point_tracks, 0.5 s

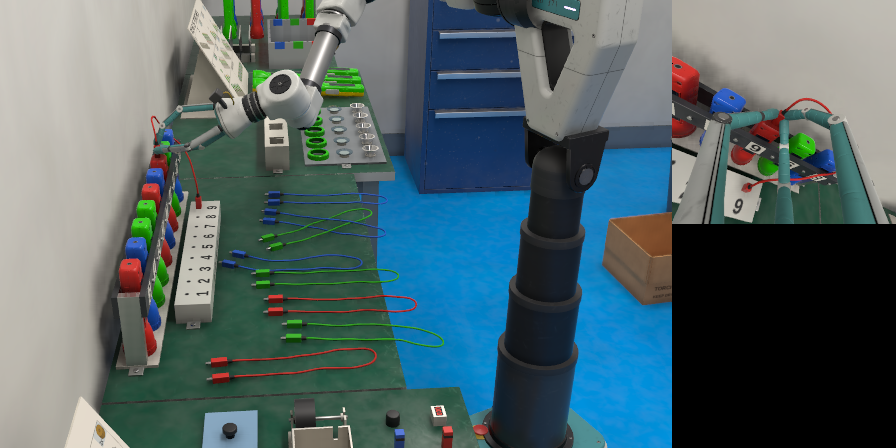R -367 -162 1782, -92 35 17, -5 -55 83, 6, tips 0 -15 199, 7 3 197, -5 3 198. Base. Camera 863, 0 -89 -45
0: (210.4, 124.0, 1.761)
1: (157.9, 148.1, 1.771)
2: (159.4, 142.3, 1.792)
3: (0.000, -0.015, 0.199)
4: (0.007, 0.003, 0.197)
5: (-0.005, 0.003, 0.198)
base: (0.000, 0.000, 0.000)

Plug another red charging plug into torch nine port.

0: (211.4, 123.9, 1.763)
1: (159.4, 149.2, 1.772)
2: (161.0, 142.6, 1.796)
3: (0.000, -0.017, 0.199)
4: (0.008, 0.003, 0.197)
5: (-0.006, 0.003, 0.198)
